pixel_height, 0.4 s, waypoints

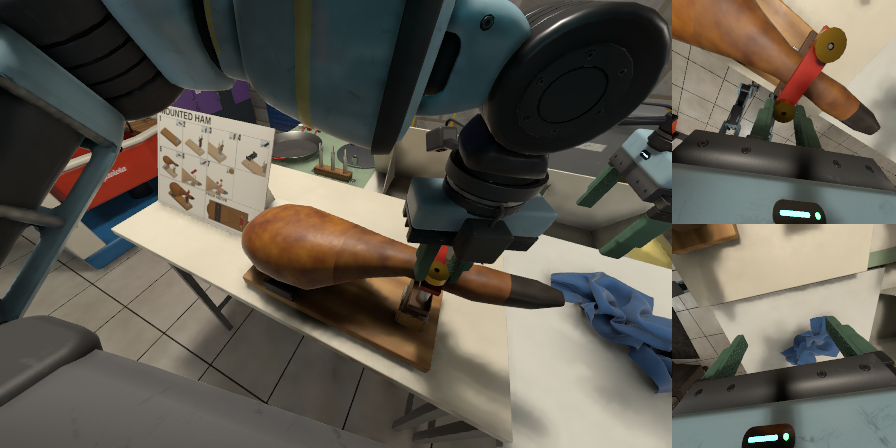R 408 243 251, 0 100 0, 42 0 91, 110. L 127 242 162, 0 100 1, 99 0 -10, 28. Base. Head 14 45. Camera 479, 0 70 71, 100 0 0

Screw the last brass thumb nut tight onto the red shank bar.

R599221235 L435270234500514500492 B500500500
